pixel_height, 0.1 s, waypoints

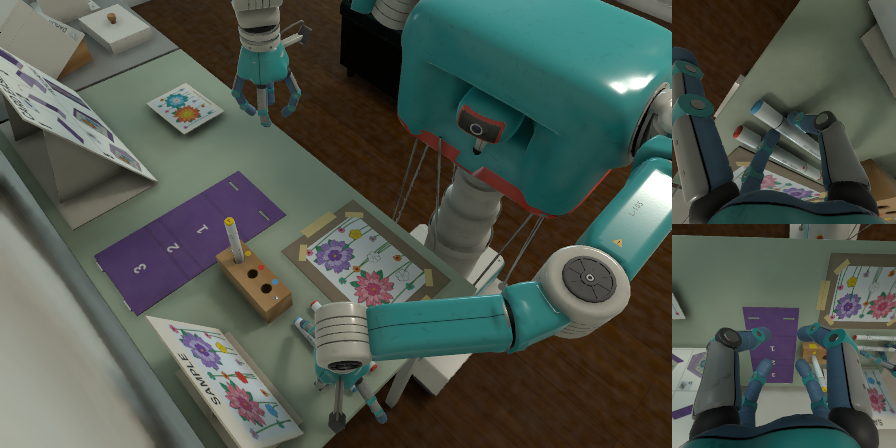R -104 500 617, 0 100 -1, -1 -1 -100, 43, tips 0 -28 123, 28 0 123, 0 28 123, -28 0 123. L 28 726 240, 3 99 13, -76 11 -64, 16, tips 0 14 123, 96 0 109, 0 -15 123, -96 0 108. Base. Camera 740, 2 80 60, 100 -3 0

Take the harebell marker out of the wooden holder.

R267109240500499499499t500500500i500500500m500499500r501500500 L340369012500500500484t500498501i499500501m500506500r500500500 B501500500
